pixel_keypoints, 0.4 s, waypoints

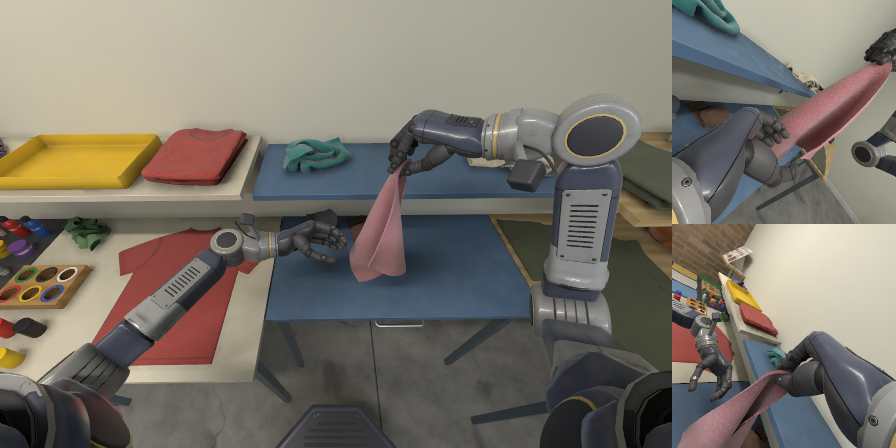R 108 -98 433, -42 37 83, -72 -69 -5, 0, tips 15 39 125, 21 51 126, 6 51 125, -13 47 122, -28 49 110. L 1 59 569, 89 44 -16, -44 67 -60, 42, tips 15 -19 124, 21 -75 126, 4 -75 126, -12 -76 122, -28 -77 109. Base. Head 0 48. Camera 1566, 0 -67 -75

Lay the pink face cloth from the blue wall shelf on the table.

R616341497t506541477i497475488m499490494r500501500l500500500 L463541423514577459517546459t500500500m500500500r500500500l500500500 B500500500 E500501
